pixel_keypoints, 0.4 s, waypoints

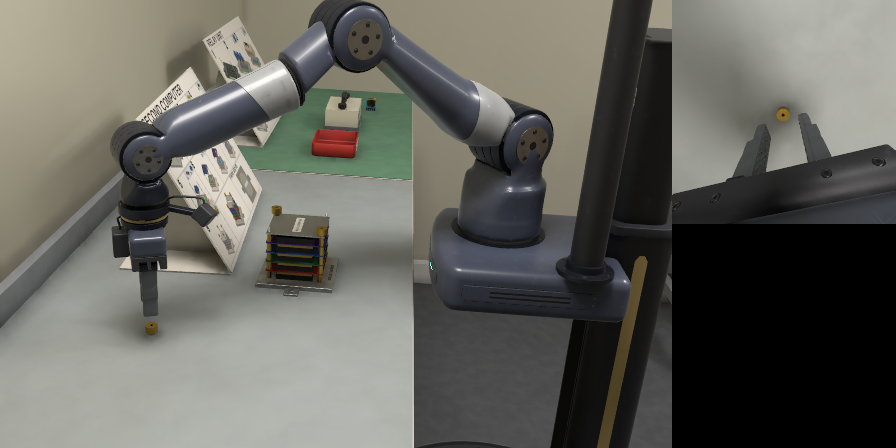R -268 109 1146, -4 92 38, 29 38 -88, 36. Base. Camera 605, 4 -92 -38

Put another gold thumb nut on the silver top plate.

R313536515 B500500500
